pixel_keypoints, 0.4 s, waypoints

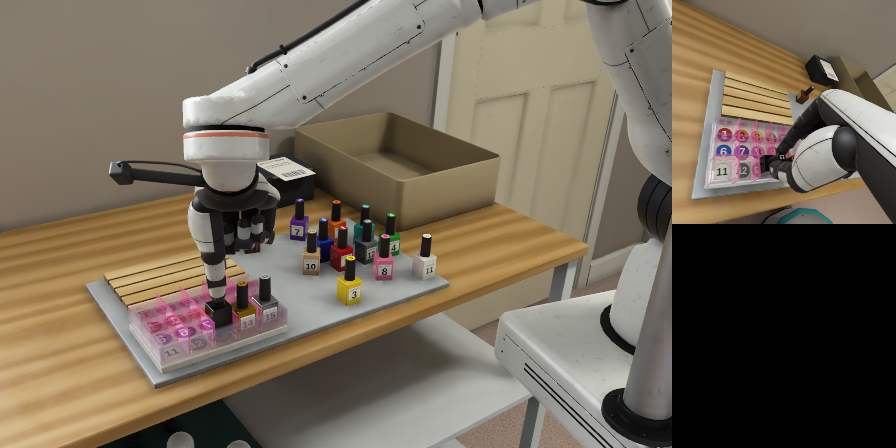R -159 78 947, -5 90 43, -9 -43 90, 1, tips 21 51 177, 22 83 178, 9 64 89, -15 61 79, -31 60 72. Camera 593, 4 -90 -43

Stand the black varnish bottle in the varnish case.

R382477507383602508384592504t501510497i502490497m500499501r500500500l501500500
